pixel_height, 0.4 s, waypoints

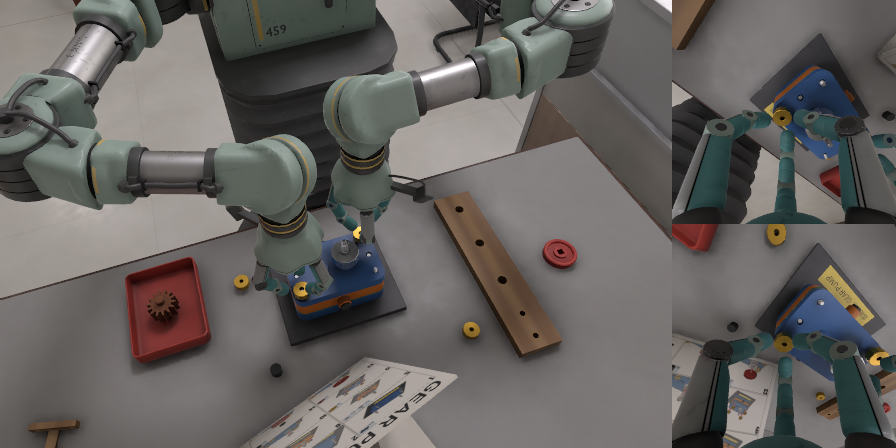R -87 650 375, 0 100 -1, 89 0 46, 27, tips 0 -23 146, 18 10 145, -17 12 146. L 13 644 471, 0 100 0, 11 0 -99, 25, tips 0 21 145, 17 -16 145, -16 -4 144. Base. Camera 763, -4 80 59, 100 5 0

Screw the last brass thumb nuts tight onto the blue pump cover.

R262261126500412500509t500497501i506504501m495502500 L413251128500459500511t500504502i505503502m493492502 B500500500
